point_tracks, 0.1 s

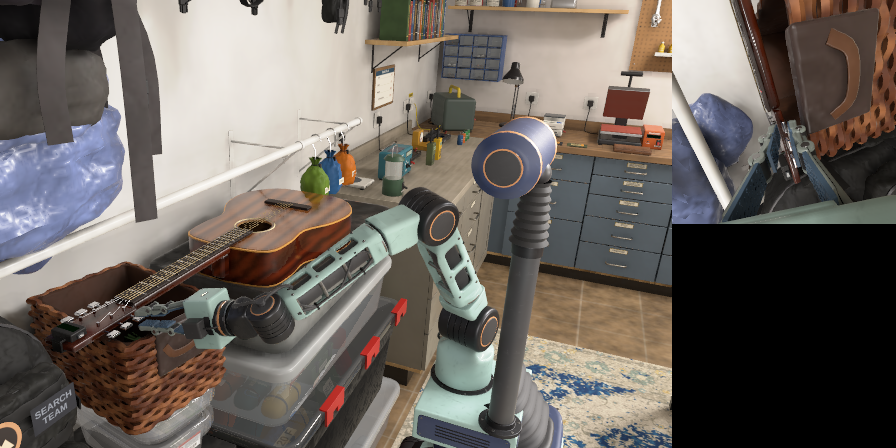R -360 182 1108, -89 8 45, 21 95 25, 16. Camera 1622, 3 -94 -35
0: (196.5, 317.3, 1.054)
1: (145.2, 308.9, 1.104)
2: (150.6, 325.8, 1.113)

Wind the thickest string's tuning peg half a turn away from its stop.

0: (191.4, 316.7, 1.059)
1: (140.3, 308.5, 1.109)
2: (145.7, 325.3, 1.118)
